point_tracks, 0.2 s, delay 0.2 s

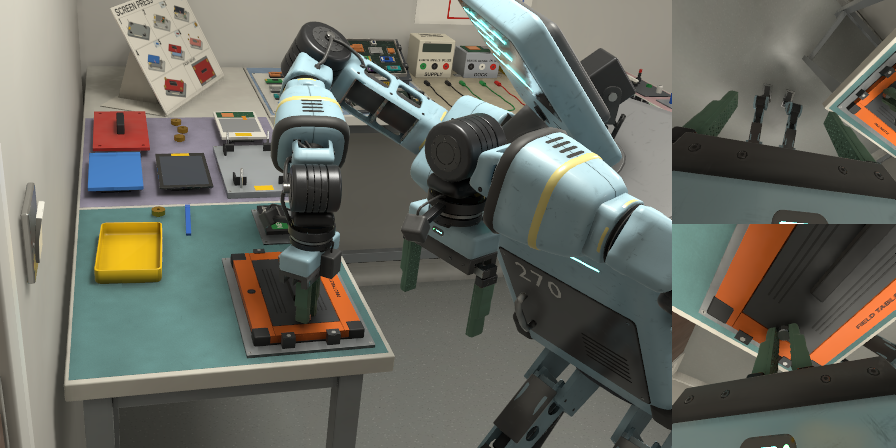R -46 135 1246, -7 90 44, 42 -37 83, 15. L 131 98 1006, -8 89 44, -60 -40 70, 110. Base. Camera 713, 8 -89 -44
0: (310.1, 241.6, 1.194)
1: (300.4, 315.2, 1.232)
2: (310.3, 304.9, 1.261)
10: (453.4, 215.4, 0.953)
11: (405.6, 278.3, 1.052)
12: (476.9, 326.7, 0.961)
base: (0.000, 0.000, 0.000)

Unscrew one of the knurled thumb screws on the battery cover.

0: (309.5, 242.0, 1.192)
1: (309.4, 315.0, 1.234)
2: (300.3, 305.5, 1.257)
10: (453.3, 215.6, 0.953)
11: (405.5, 278.5, 1.052)
12: (476.8, 326.8, 0.961)
